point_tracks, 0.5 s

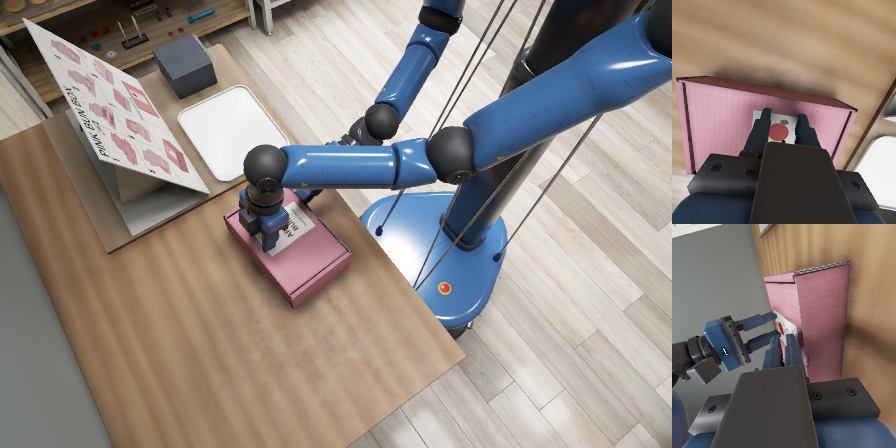R -67 -62 1000, -73 68 2, 24 23 94, 8. L -151 27 967, -16 54 82, -64 -69 33, 36. Base. Camera 1866, 2 -45 -89
0: (344.8, 154.8, 0.998)
1: (301.4, 191.8, 0.987)
2: (305.5, 195.7, 1.013)
10: (263.2, 202.4, 0.869)
11: (253.4, 226.9, 0.977)
12: (269.4, 246.0, 0.958)
base: (0.000, 0.000, 0.000)

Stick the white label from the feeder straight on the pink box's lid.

0: (321.1, 115.9, 0.987)
1: (276.1, 155.2, 0.981)
2: (291.6, 162.1, 1.044)
10: (282.6, 187.9, 0.876)
11: (270.8, 213.7, 0.985)
12: (287.1, 232.4, 0.966)
